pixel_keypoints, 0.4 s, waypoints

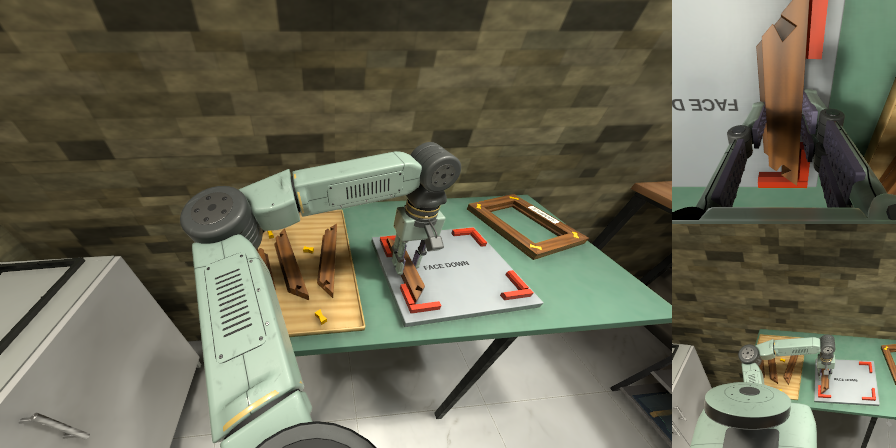R 170 90 588, 0 78 63, -99 9 -12, 33. Base. Camera 490, 0 -78 -62

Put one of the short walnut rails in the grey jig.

R580495498582552500557557497 B499500500
